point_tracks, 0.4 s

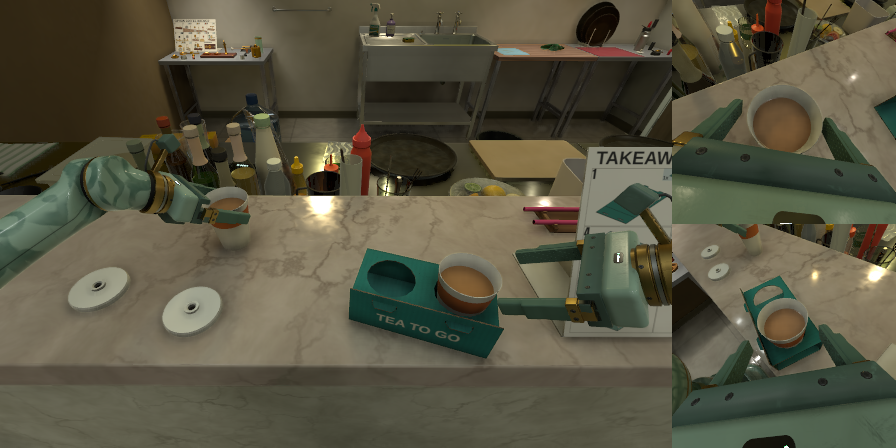R 245 74 423, -65 17 74, 57 -53 62, 93. L -217 -38 625, 56 9 82, 71 45 -54, 110. Base. Head 0 40. Camera 469, 0 -77 -64
0: (640.6, 274.0, 0.334)
1: (508.2, 308.1, 0.388)
2: (526.3, 253.4, 0.458)
10: (163.8, 193.7, 0.526)
11: (243.3, 218.4, 0.590)
12: (208.7, 190.8, 0.660)
base: (0.000, 0.000, 0.000)
head: (0.002, 0.696)

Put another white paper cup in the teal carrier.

0: (640.5, 274.2, 0.334)
1: (508.2, 308.3, 0.388)
2: (526.2, 253.5, 0.458)
10: (177.0, 196.3, 0.545)
11: (252.7, 219.8, 0.609)
12: (217.9, 192.8, 0.678)
